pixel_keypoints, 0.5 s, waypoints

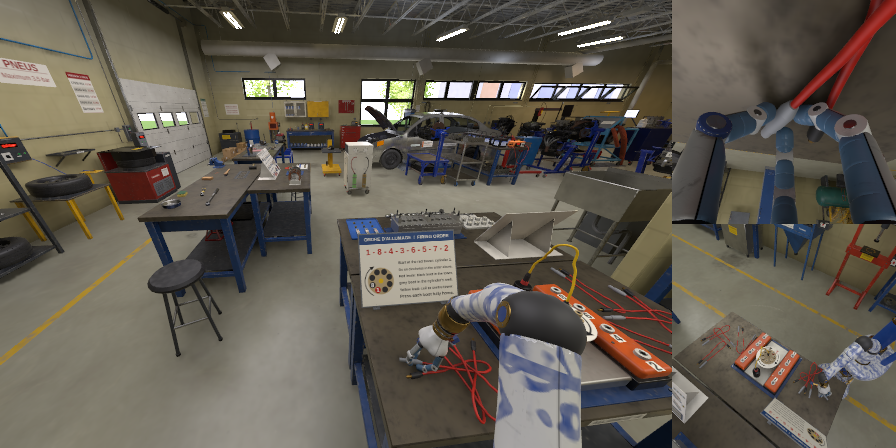R 260 449 734, -37 84 41, -23 34 -91, 19, tips 0 -17 147, 13 11 147, -16 10 148. Base. Camera 753, 0 -89 -46

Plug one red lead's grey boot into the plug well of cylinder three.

R597670503577699496577711508t500527484i472481478m532480476 B500500500
